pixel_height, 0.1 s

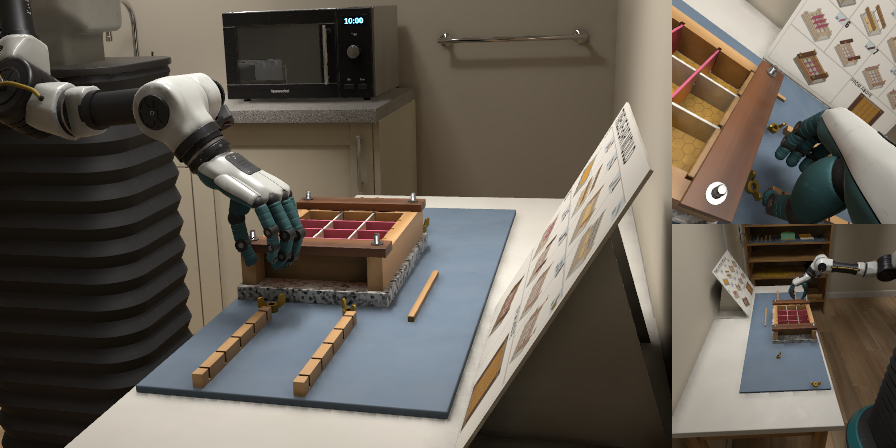R -99 304 1066, 5 100 -2, 93 -6 -35, 33, tips 15 22 124, 21 71 125, 4 71 125, -13 71 122, -28 73 109. Base. Camera 387, -1 24 97, 100 4 0

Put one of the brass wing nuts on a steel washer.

R269281049499501500500t500500500i500499500m500500500r500500500l500500500 B500500500
